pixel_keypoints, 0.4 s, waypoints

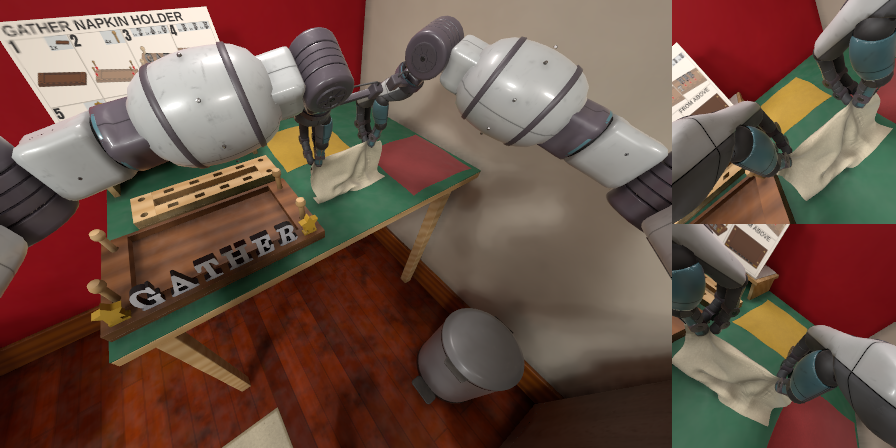R 95 -234 667, 0 68 73, -62 -58 53, 0, tips 24 52 153, 29 70 153, 8 63 155. L -47 -164 606, 0 67 74, 39 68 -62, 0, tips 23 -54 153, 31 -72 155, 6 -65 152. Base. Camera 458, 0 -67 -75

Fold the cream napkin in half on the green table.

R537303502535374502530370502t501527487i500486494m500488493 L476328502482405498478396506t502473488i498518493m501504498 B500500500
